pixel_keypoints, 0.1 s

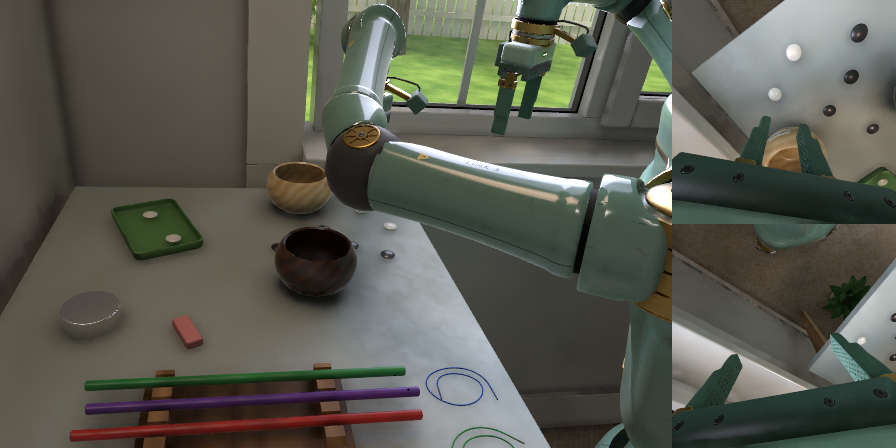R 289 -173 918, -8 88 48, -59 34 -73, 110. L 26 -91 914, -13 86 50, -58 34 -74, 34. Camera 437, 8 -88 -48

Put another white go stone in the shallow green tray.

R693228500 L534336523517446521534432519
